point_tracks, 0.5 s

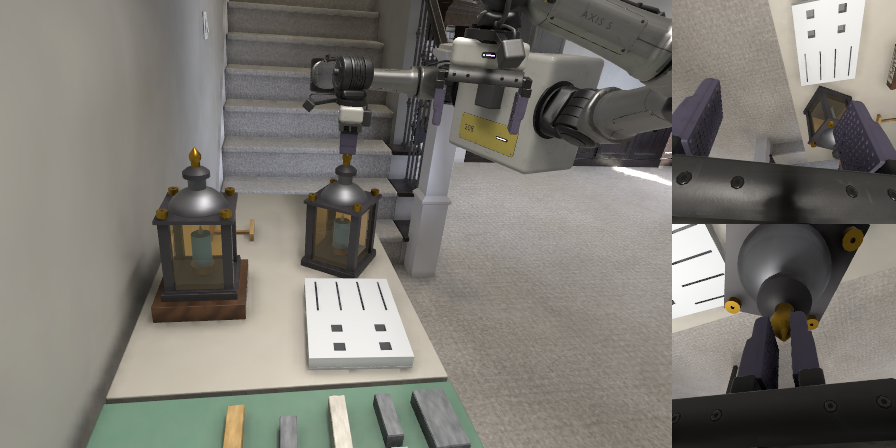R 29 -184 1058, -7 90 43, 0 -43 90, 14. L 198 -149 621, -6 90 43, -96 -17 21, 94. Base. Camera 603, 7 -90 -43
0: (350.9, 96.0, 1.007)
1: (347.0, 148.8, 1.042)
2: (346.6, 145.0, 1.073)
10: (492.8, 25.6, 0.569)
11: (433.7, 113.3, 0.633)
12: (516.3, 122.8, 0.609)
base: (0.000, 0.000, 0.000)

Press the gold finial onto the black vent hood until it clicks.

0: (351.5, 103.9, 1.016)
1: (348.0, 155.8, 1.053)
2: (347.6, 152.1, 1.081)
10: (493.0, 25.8, 0.569)
11: (433.9, 113.6, 0.633)
12: (516.6, 123.0, 0.609)
